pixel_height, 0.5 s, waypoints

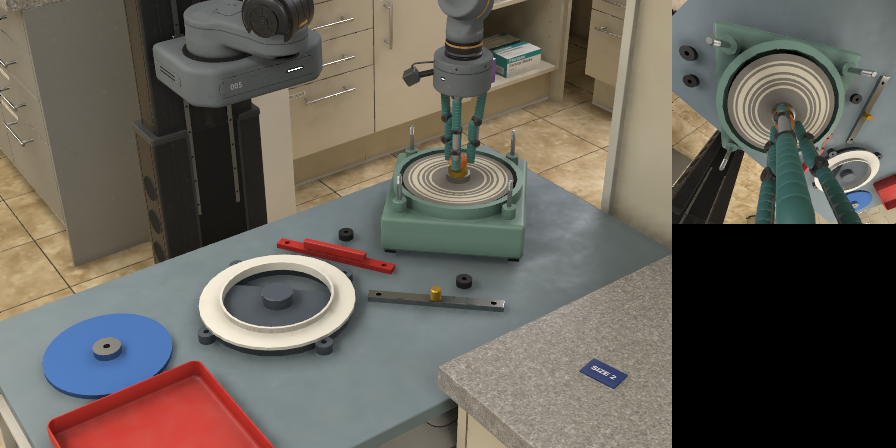R 193 856 1588, -1 100 0, 67 1 -74, 29. Base. Camera 993, -2 53 85, 100 3 0

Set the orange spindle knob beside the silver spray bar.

R458154141501387500495
